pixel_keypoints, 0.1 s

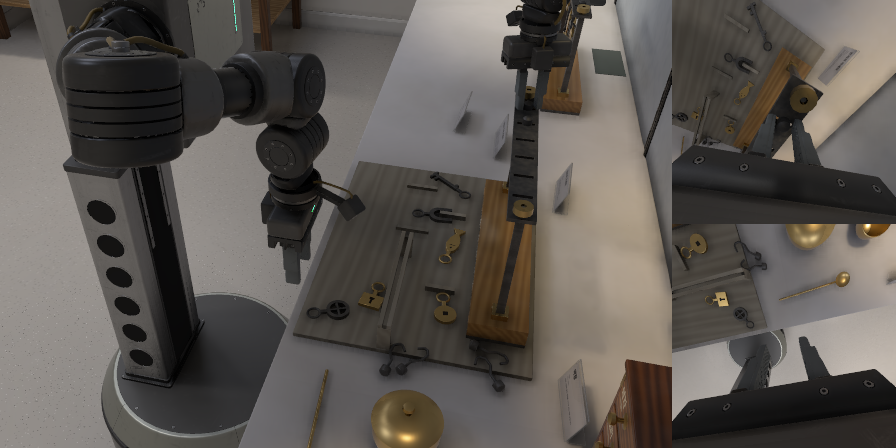R -55 57 977, 0 77 64, -24 62 -75, 42. L 359 -227 1257, 2 84 55, 100 -5 4, 24. Base. Camera 1647, 1 -77 -64

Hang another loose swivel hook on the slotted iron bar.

R474470505480551499471583511 L700205491704301491678303491 B500500500
